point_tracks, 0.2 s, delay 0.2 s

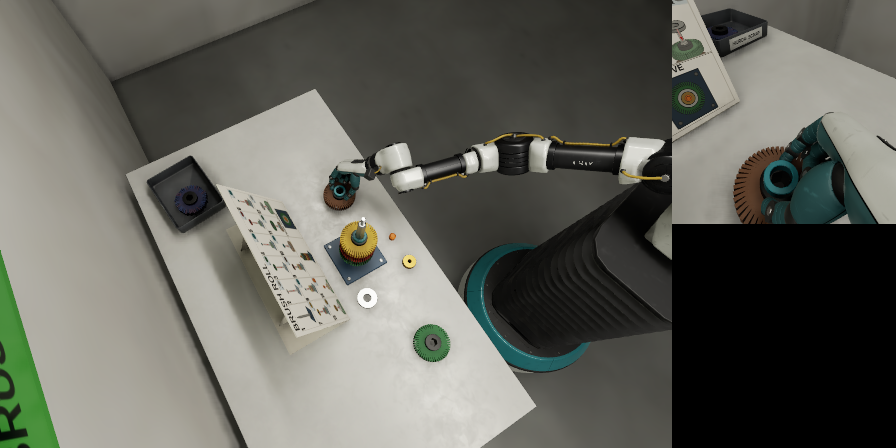R 11 -100 1216, -32 68 65, -79 -57 21, 24, tips 15 19 125, 15 73 126, 6 44 64, -10 41 57, -22 41 52. Base. Camera 1145, 2 -37 -93
0: (352.2, 159.4, 1.138)
1: (344.2, 194.3, 1.212)
2: (332.8, 186.4, 1.221)
3: (0.015, 0.019, 0.125)
4: (0.015, 0.073, 0.126)
5: (0.006, 0.044, 0.064)
6: (-0.010, 0.041, 0.057)
7: (-0.022, 0.041, 0.052)
base: (0.000, 0.000, 0.000)

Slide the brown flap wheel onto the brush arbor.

0: (353.1, 158.6, 1.120)
1: (342.9, 192.7, 1.196)
2: (335.3, 187.4, 1.202)
3: (0.016, 0.040, 0.120)
4: (0.017, 0.053, 0.121)
5: (0.006, 0.045, 0.063)
6: (-0.011, 0.042, 0.056)
7: (-0.021, 0.041, 0.052)
